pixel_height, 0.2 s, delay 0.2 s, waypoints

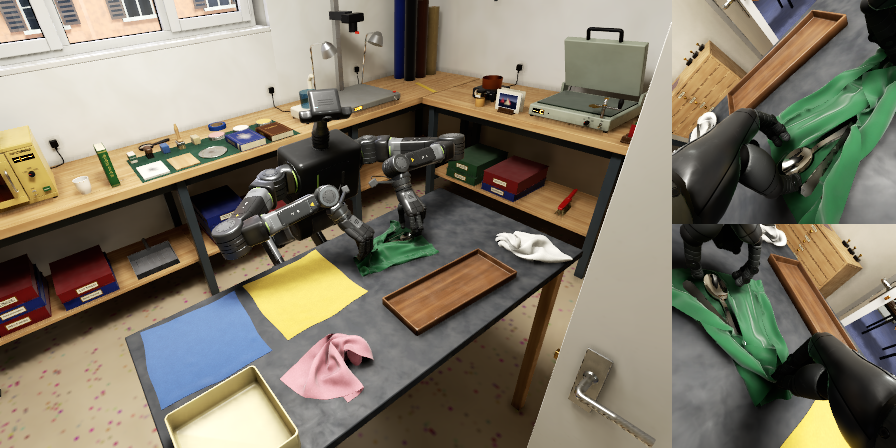R 27 777 1031, -1 100 0, 91 1 -41, 0, tips 13 46 124, 22 51 126, 4 47 125, -13 47 122, -28 49 109. L 190 779 1145, -1 100 0, -45 0 89, 48, tips 15 -15 125, 24 -78 125, 6 -78 125, -10 -40 66, -22 -39 60. Base. Camera 823, -4 54 84, 100 8 0

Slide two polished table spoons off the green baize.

R362251047t507536481i496478489m501490494r500500500l500500500 L407232029500500500499t500500500i500500501m500500500r499500500l500500500 B500500500
